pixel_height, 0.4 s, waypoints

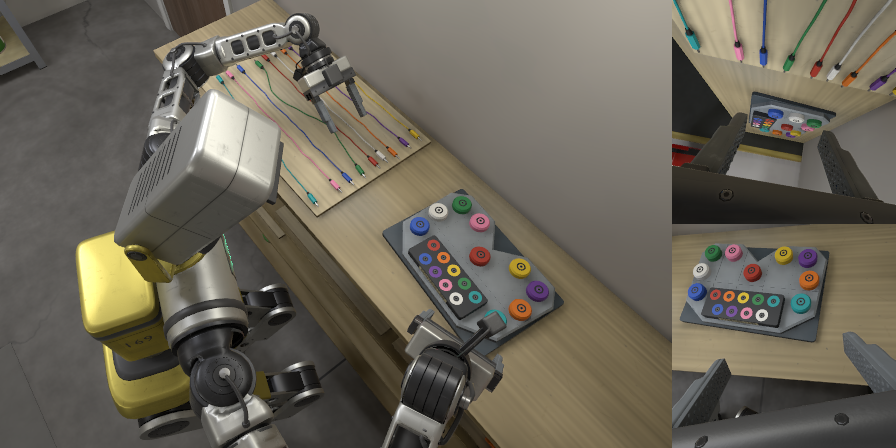R 186 741 234, 38 77 51, 79 1 -61, 110. L 14 796 745, 45 64 -62, 81 0 59, 70. Base. Camera 928, -1 86 51, 100 1 0

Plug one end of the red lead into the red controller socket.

R494358188501479515446 L357135070505498503454 B500500500
